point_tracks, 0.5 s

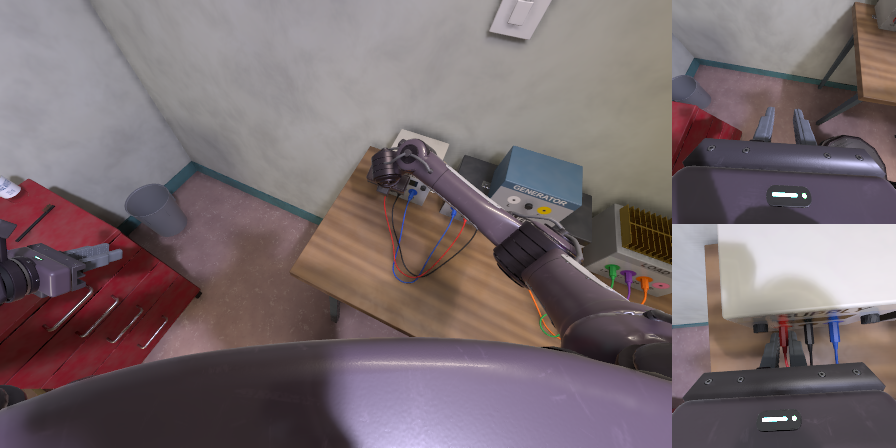R 168 -117 822, 23 9 97, 89 39 -25, 12. L -472 59 540, 27 -20 94, 93 32 -20, 27. Base. Camera 1477, 0 -53 -85
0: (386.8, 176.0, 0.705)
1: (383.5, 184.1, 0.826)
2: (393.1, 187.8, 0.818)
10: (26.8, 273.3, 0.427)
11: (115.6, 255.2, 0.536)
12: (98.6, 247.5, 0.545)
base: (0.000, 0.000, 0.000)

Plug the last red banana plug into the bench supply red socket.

0: (386.7, 176.2, 0.705)
1: (381.0, 183.8, 0.827)
2: (395.1, 189.2, 0.816)
10: (26.5, 273.4, 0.427)
11: (115.5, 255.2, 0.535)
12: (98.5, 247.5, 0.545)
